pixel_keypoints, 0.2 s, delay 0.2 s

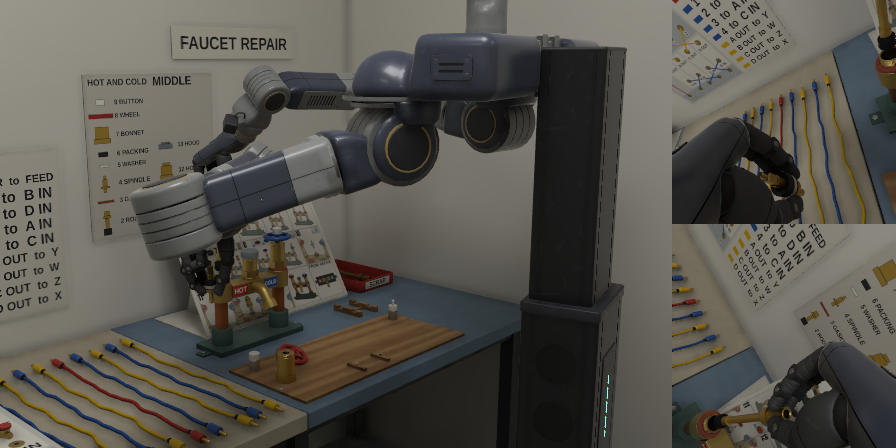R -225 -47 1514, 5 94 35, -95 -6 31, 4, tips 14 35 124, 23 51 123, 6 58 125, -10 43 56, -22 41 51. L -211 105 1332, 0 98 20, 92 8 -39, 11, tips 16 -31 124, 24 -58 125, 6 -57 125, -10 -43 55, -22 -41 51. Base. Camera 1380, 0 -98 -20

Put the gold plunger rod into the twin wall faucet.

R375384502386475503378474502t499510497i500499500m499491496r500499500l500500500 L372487500379593501369591498t502483495i497512495m500505498r500500500l500500500 B500500500
